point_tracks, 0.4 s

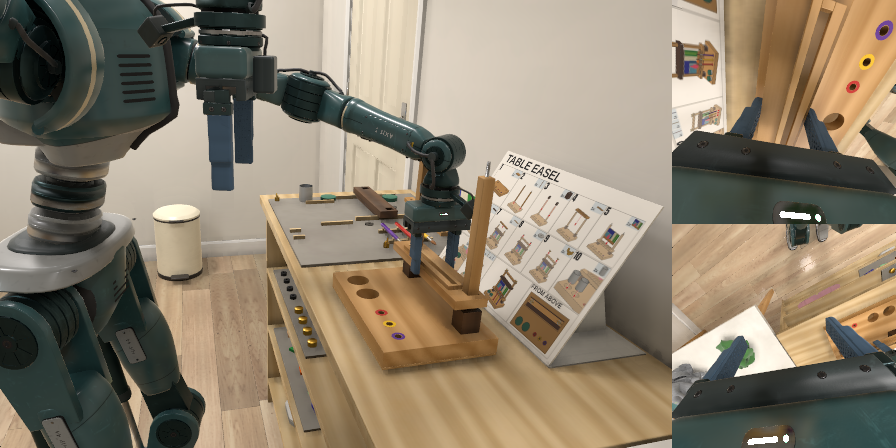R -110 -64 568, -4 94 33, 1 -33 94, 110. L 178 76 971, -3 95 32, -96 6 -26, 57. Base. Camera 483, 4 -94 -33
0: (230.2, 46.1, 0.529)
1: (220.8, 178.2, 0.507)
2: (243.7, 151.2, 0.630)
10: (437.6, 201.8, 0.932)
11: (412.2, 265.8, 0.961)
12: (450.6, 262.5, 0.981)
base: (0.000, 0.000, 0.000)

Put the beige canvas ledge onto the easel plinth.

0: (229.9, 46.1, 0.529)
1: (220.5, 178.2, 0.507)
2: (243.5, 151.2, 0.630)
10: (436.8, 207.5, 0.936)
11: (414.1, 270.9, 0.966)
12: (447.6, 267.8, 0.984)
